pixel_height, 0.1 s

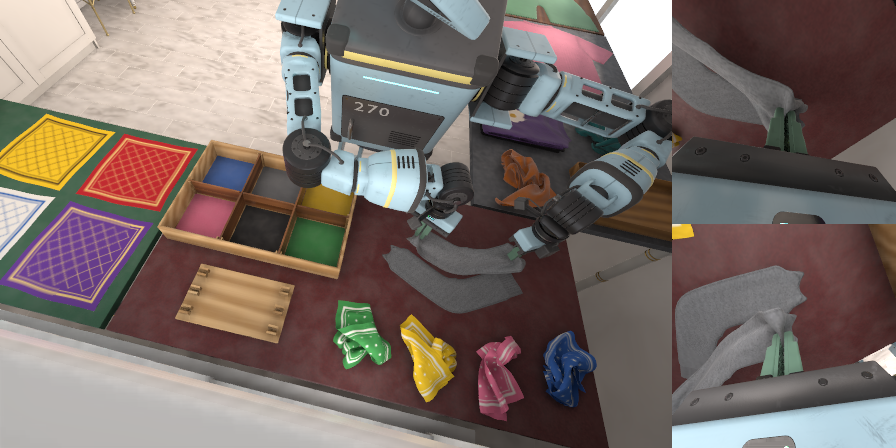R 288 685 391, 1 100 1, -77 0 64, 4. L 534 685 337, 2 100 0, 96 -2 29, 3. Base. Camera 793, 7 86 51, 100 -9 0

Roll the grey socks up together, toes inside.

R420240110500500500497 L515263109500500500498
